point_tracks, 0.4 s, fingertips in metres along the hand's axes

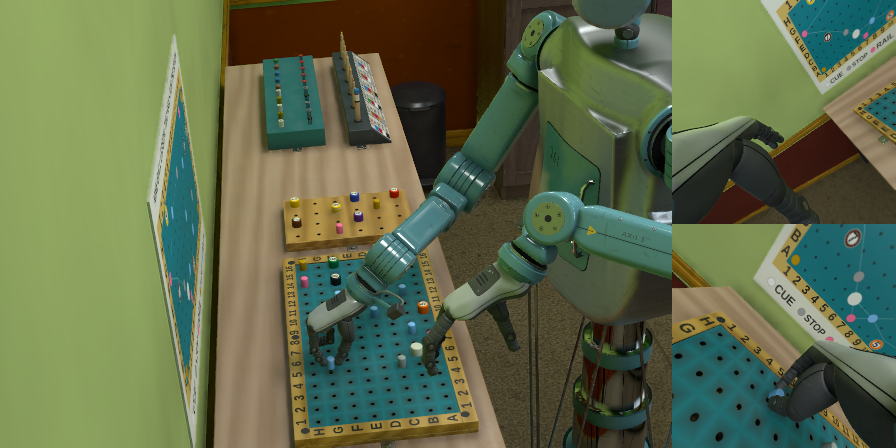R -11 239 1834, 0 86 50, -100 4 -7, 4, tips 15 32 124, 16 58 125, 6 45 64. L 182 172 1384, 7 86 51, 97 -18 18, 96, tips 15 12 123, 21 -106 124, 4 -106 125. Base. Camera 1189, -6 -86 -51
0: (328.2, 302.1, 1.774)
1: (335.3, 357.7, 1.835)
2: (321.9, 358.4, 1.833)
3 thumb: (0.015, 0.032, 0.124)
4 index: (0.016, 0.058, 0.125)
5 middle: (0.006, 0.045, 0.064)
10: (471.3, 276.7, 1.323)
11: (511.7, 342.7, 1.394)
12: (429.9, 360.5, 1.373)
13 thumb: (0.015, 0.012, 0.123)
14 index: (0.021, -0.106, 0.124)
15 middle: (0.004, -0.106, 0.125)
base: (0.000, 0.000, 0.000)

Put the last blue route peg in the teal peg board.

0: (328.7, 305.8, 1.778)
1: (334.6, 361.3, 1.839)
2: (323.4, 361.9, 1.837)
3 thumb: (0.017, 0.040, 0.122)
4 index: (0.017, 0.052, 0.124)
10: (471.3, 276.6, 1.323)
11: (511.7, 342.7, 1.394)
12: (429.9, 360.5, 1.373)
